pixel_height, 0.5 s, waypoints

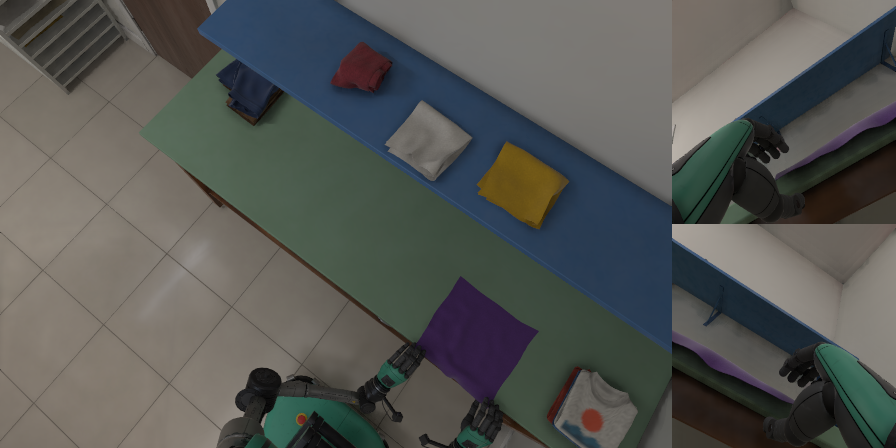R 420 1224 -193, 48 11 87, 6 -99 9, 55, tips 15 12 124, 21 82 125, 4 82 126, -12 82 121, -28 84 109. L 240 1224 -57, 67 12 73, -8 99 -8, 54, tips 15 -12 124, 21 -81 125, 4 -81 125, -13 -82 122, -28 -83 109. Base. Camera 1219, 0 96 27, 100 0 0

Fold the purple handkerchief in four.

R482403004500499499481t500509500i500490500m500489500r500490500l500492500 L417352004500500500482t500491500i500510500m500510500r500510500l500512500 B500500500
